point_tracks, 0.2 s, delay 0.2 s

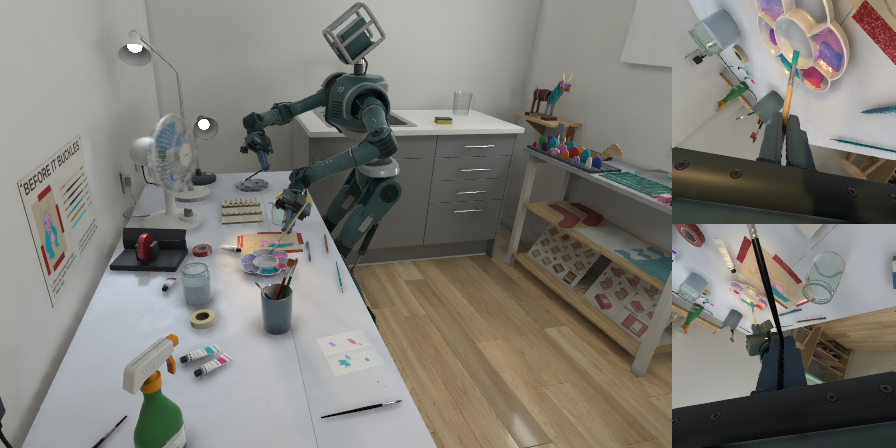R -262 -213 1598, 30 88 -38, 47 21 86, 3. L -152 15 1342, -15 80 -58, 77 47 44, 7. Base. Camera 685, 3 -91 -42
0: (256.8, 139.2, 1.643)
1: (262.2, 164.4, 1.588)
2: (266.1, 166.4, 1.608)
10: (294.0, 198.1, 1.412)
11: (289.5, 229.7, 1.348)
12: (282.5, 225.7, 1.336)
base: (0.000, 0.000, 0.000)

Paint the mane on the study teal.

0: (256.7, 139.3, 1.643)
1: (262.5, 164.6, 1.589)
2: (265.7, 166.3, 1.606)
10: (295.6, 191.0, 1.493)
11: (290.7, 220.0, 1.428)
12: (285.7, 217.1, 1.419)
